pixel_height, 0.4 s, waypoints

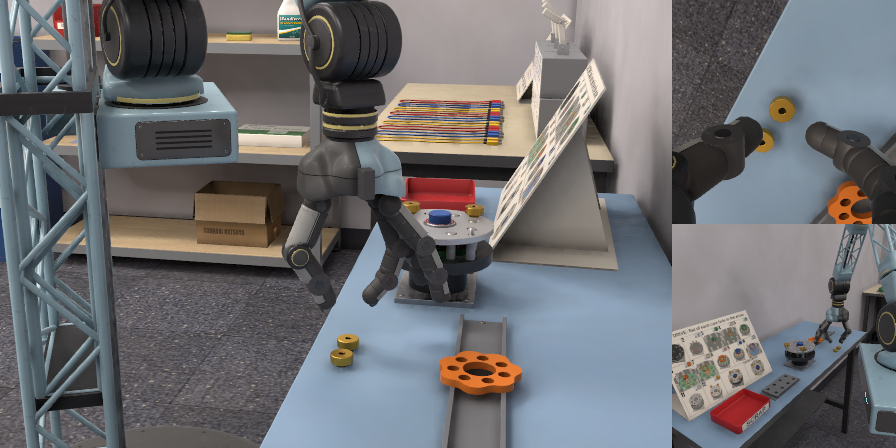R 16 352 931, 0 100 -1, 96 0 29, 31, tips 0 -28 176, 30 101 173, 0 26 178, -30 99 173. Camera 426, 0 28 96, 100 0 0

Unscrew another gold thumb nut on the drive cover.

R365223141500549500501t500499500i500523484m500501500r500524485
